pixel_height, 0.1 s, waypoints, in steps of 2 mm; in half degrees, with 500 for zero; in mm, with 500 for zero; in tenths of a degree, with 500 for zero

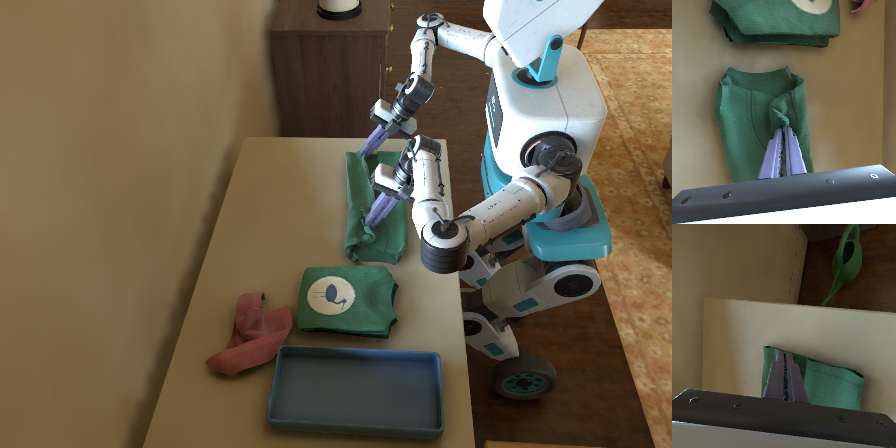R 41 1017 1284, -57 82 5, 82 57 -7, 3. L 47 1007 986, -46 89 4, -89 -46 7, 6. Base. Camera 1790, -3 72 70, 100 5 0

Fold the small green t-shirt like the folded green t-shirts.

R364151387500500500501 L365210409500500499501 B500500500
